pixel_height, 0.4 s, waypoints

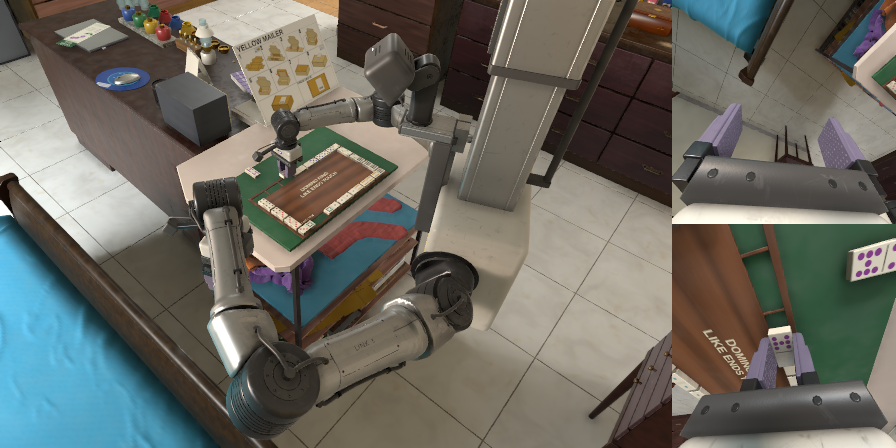R -126 959 1167, 0 100 0, -71 0 71, 23. L -179 707 564, 0 100 0, 32 0 95, 94. Base. Camera 1010, 2 72 70, 100 -3 0

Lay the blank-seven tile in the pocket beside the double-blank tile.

R286171046500493500495 L231265303500500500500 B500500500
